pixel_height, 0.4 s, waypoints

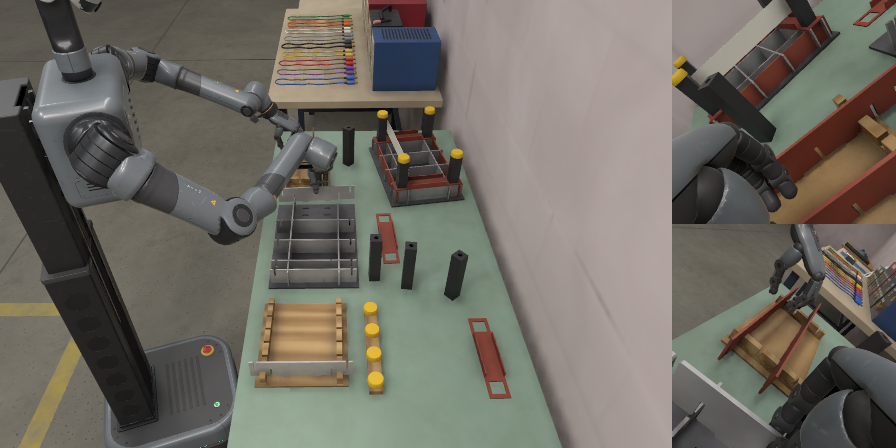R -67 930 1278, -1 100 3, -7 -3 100, 0, tips 17 38 123, 24 53 126, 6 54 124, -13 53 121. L -170 960 1562, 0 100 0, -100 0 0, 30, tips 17 -24 124, 26 -70 125, 6 -70 125, -15 -70 121. Base. Camera 1044, 0 64 76, 100 1 0

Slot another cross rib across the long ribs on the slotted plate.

R314189104503503502501t503526488i498482492m500497498r500496498 L288146084500500500501t500500500i500499500m500500500r500500500
